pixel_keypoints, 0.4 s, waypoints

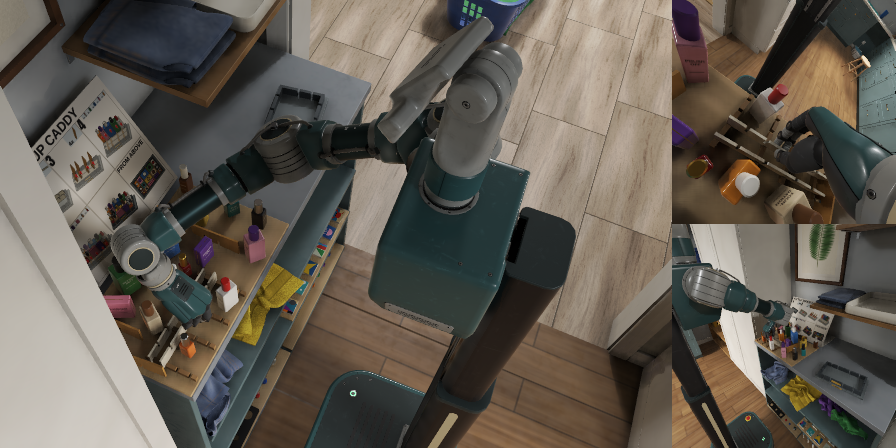R -286 172 1382, -19 48 86, 90 43 -5, 1, tips 15 39 124, 24 55 126, 6 55 125, -10 40 63, -21 40 57. Base. Camera 1321, 6 -54 -84

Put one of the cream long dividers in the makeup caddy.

R356586493352621493359625493t501507498i500496499m499495499r500501496l500501497 B500500500
